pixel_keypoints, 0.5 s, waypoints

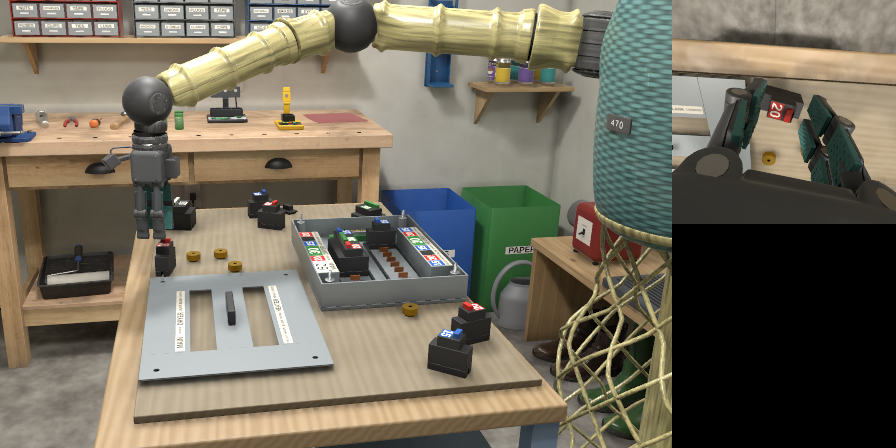R -339 1 1351, -2 95 31, 3 -31 95, 48. Base. Camera 528, 2 -95 -31

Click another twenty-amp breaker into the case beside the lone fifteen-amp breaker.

R317430508 B500500500
